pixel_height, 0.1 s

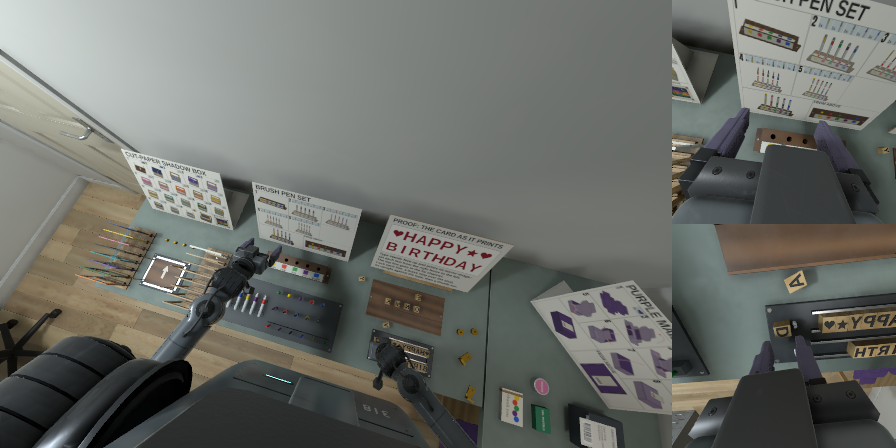R 160 951 -174, 0 100 -1, 98 0 -17, 33. L -250 777 173, 18 74 65, 96 0 -26, 94. Base. Camera 1006, 0 95 31, 100 0 0

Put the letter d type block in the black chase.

R377345051500500500500
